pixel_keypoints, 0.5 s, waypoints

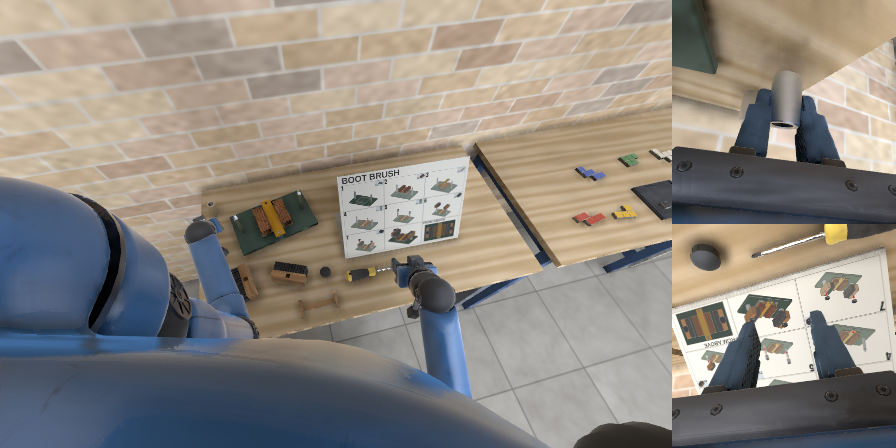R 198 113 779, -4 -16 99, -100 5 -3, 48. L -449 12 947, -35 -8 93, -84 46 -28, 26. Base. Head 17 59. Camera 875, 0 -51 -86

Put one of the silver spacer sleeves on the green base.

R581579500 L380480366387476394394474383 B500500500
